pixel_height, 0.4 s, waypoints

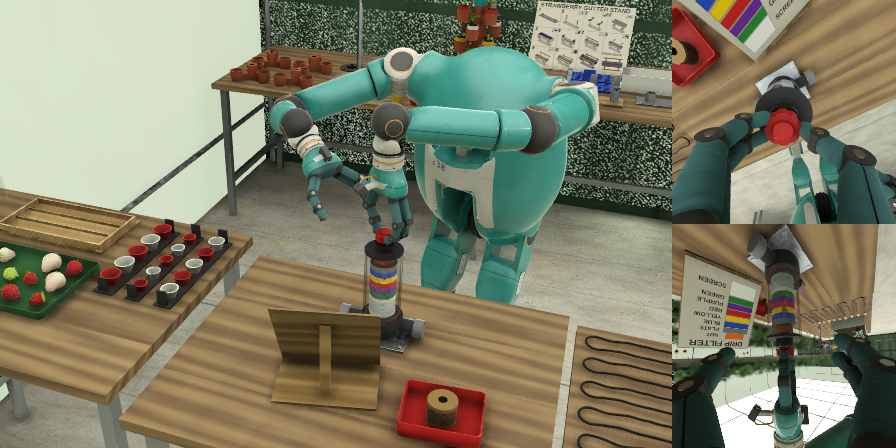R 26 728 1385, 48 52 -71, 82 1 57, 109, tips 0 -64 146, 12 63 146, -12 62 146. L 102 727 1274, 0 100 0, -62 0 79, 29, tips 0 23 145, 12 -22 146, -12 -23 146. Base. Camera 975, 0 49 87, 100 -1 0

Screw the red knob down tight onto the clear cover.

R346205247500500500501t500501500i500501500m500500500 L385231248499608501485t500477491i500517494m500517494
